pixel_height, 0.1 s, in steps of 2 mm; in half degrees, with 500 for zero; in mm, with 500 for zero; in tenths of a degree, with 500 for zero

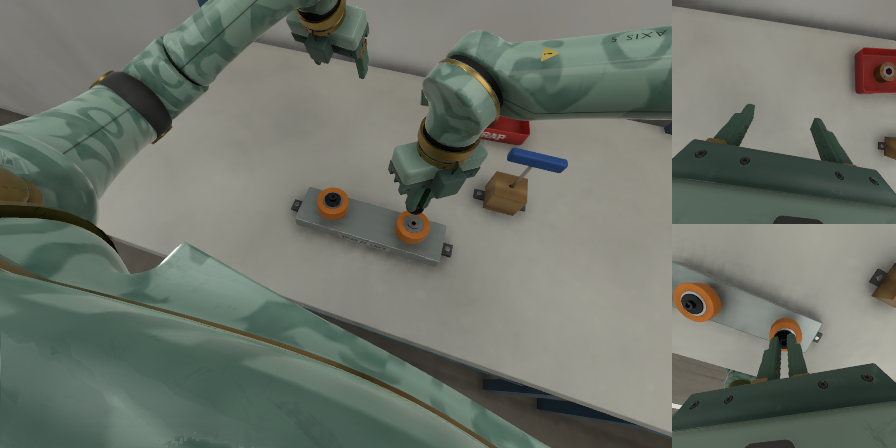R 133 395 251, 0 100 0, 96 0 28, 11. L 7 325 506, 20 88 44, 90 1 -44, 79. Base. Camera 1348, 0 88 47, 100 0 0

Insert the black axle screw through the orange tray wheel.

R417203475500500500489 L339062511 B500500500
